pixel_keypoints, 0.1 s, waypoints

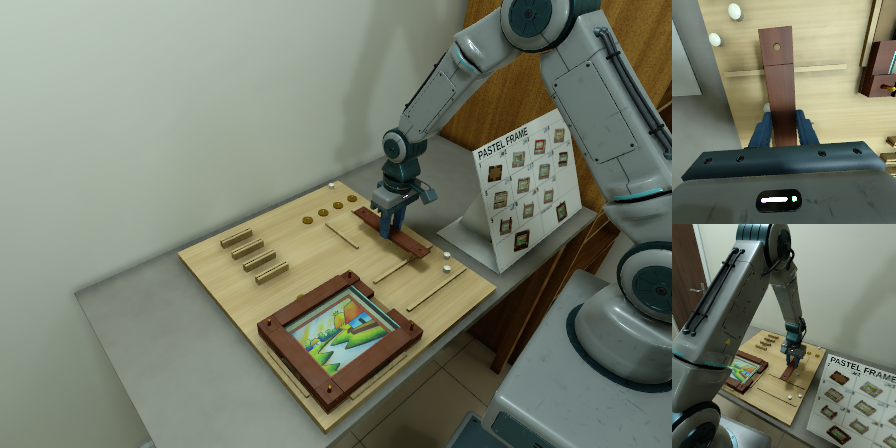R 127 11 1012, -4 77 64, -74 40 -54, 33. Base. Camera 731, 4 -77 -63

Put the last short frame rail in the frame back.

R556473409553537408547543425 B500500500
